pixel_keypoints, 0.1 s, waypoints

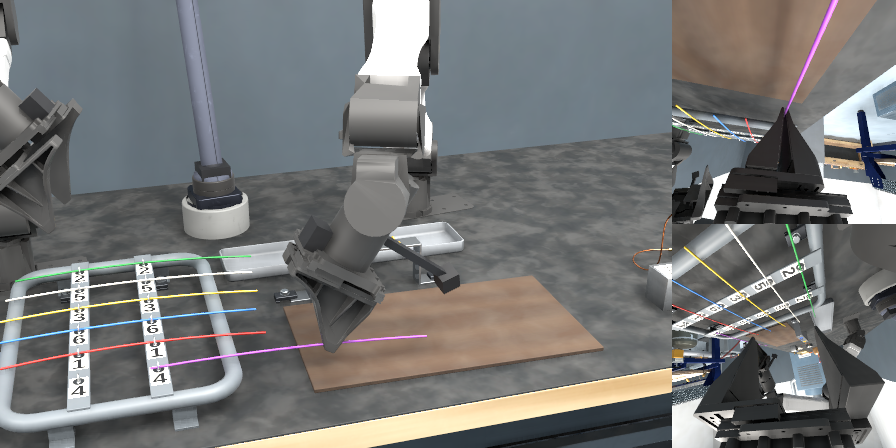R -335 -18 1034, 64 67 37, -4 -45 89, 75. L -2 126 939, -51 83 23, 23 39 -89, 2. Camera 1377, -2 -92 -39

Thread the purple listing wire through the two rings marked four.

R143371500208505500228452500 L547539498490682500486670495
